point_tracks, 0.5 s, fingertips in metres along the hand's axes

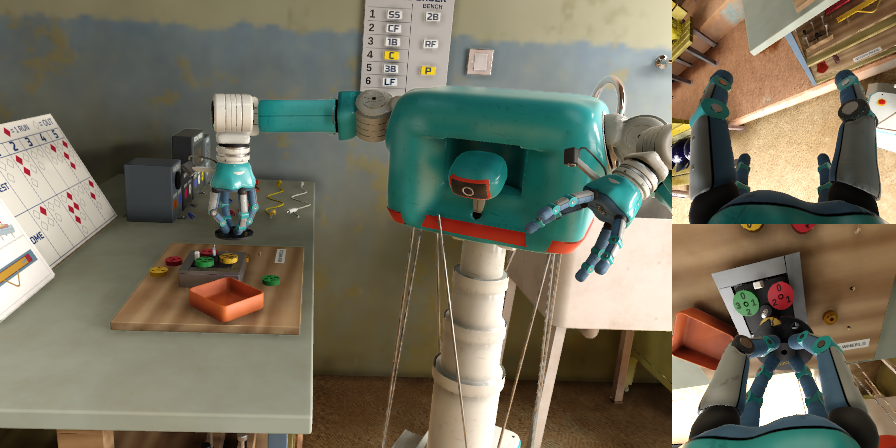R -195 4 1086, -4 96 28, 81 -13 57, 18, tips 0 -15 123, 16 0 123, 0 16 123, -16 0 123. L 335 32 834, -73 68 -2, -36 -36 86, 126, tips 0 73 123, 73 0 123, 0 -73 123, -73 0 123. Base. Camera 431, 5 -96 -28
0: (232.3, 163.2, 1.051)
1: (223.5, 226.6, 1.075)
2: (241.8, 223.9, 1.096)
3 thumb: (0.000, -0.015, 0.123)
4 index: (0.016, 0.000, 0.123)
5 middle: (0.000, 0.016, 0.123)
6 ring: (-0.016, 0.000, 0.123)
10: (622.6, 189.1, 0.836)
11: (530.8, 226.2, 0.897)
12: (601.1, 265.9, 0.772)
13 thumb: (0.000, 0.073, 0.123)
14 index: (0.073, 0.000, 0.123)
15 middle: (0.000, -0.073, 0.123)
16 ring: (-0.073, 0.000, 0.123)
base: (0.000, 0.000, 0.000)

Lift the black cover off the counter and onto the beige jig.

0: (271.8, 189.8, 1.106)
1: (267.0, 249.4, 1.132)
2: (276.0, 246.9, 1.148)
3 thumb: (0.000, -0.004, 0.117)
4 index: (-0.001, 0.000, 0.115)
5 middle: (0.000, 0.000, 0.114)
6 ring: (0.001, 0.000, 0.115)
10: (622.5, 189.0, 0.837)
11: (530.8, 226.1, 0.897)
12: (601.1, 265.7, 0.772)
